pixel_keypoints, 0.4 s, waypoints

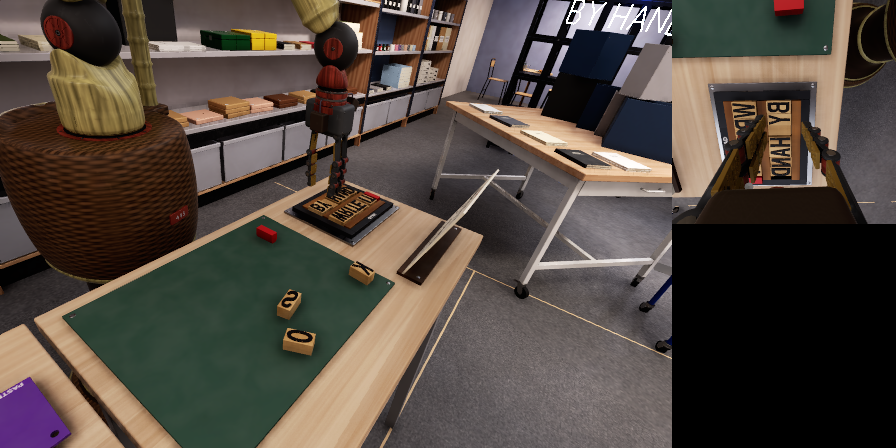R -30 -98 773, -11 83 54, -83 -38 41, 51. Base. Camera 411, 12 -84 -53

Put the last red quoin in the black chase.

R454375387465467395438450397 B500500500
